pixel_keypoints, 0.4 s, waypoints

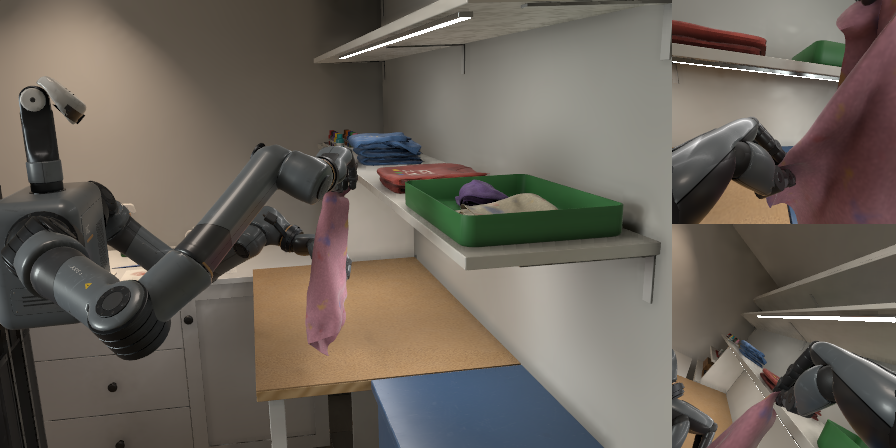R 4 -78 1230, 26 47 85, 19 -88 43, 0, tips 15 42 123, 24 49 124, 6 48 124, -13 48 121. L 7 113 1345, 38 79 -48, -92 31 -23, 0, tips 17 -36 124, 24 -49 125, 6 -53 127, -13 -47 121. Base. Camera 1463, -4 -97 -22

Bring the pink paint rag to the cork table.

R477395518500453510504440509t507530485i498481491m500491495r500500500 L480496513498566526505560525t504466484i498519491m500514493r500499500 B500500500
